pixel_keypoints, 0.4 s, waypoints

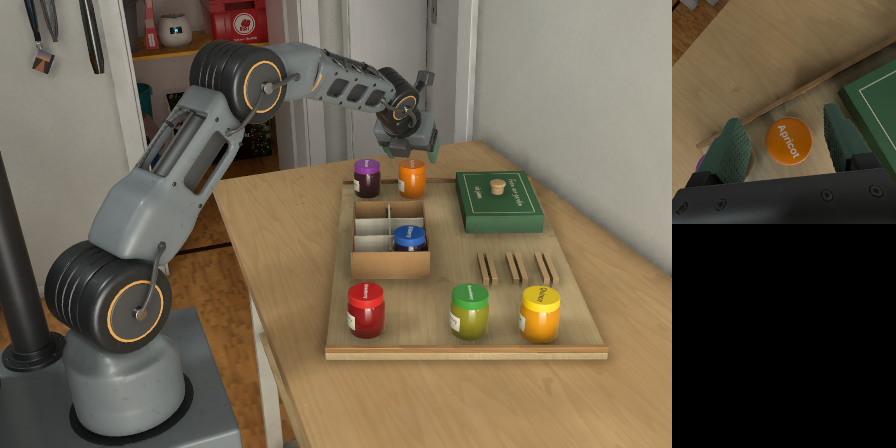R 145 -140 1368, 29 38 88, 92 15 -36, 70. Camera 613, -4 -89 -46

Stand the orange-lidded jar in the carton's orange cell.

R562352506555395504596402507
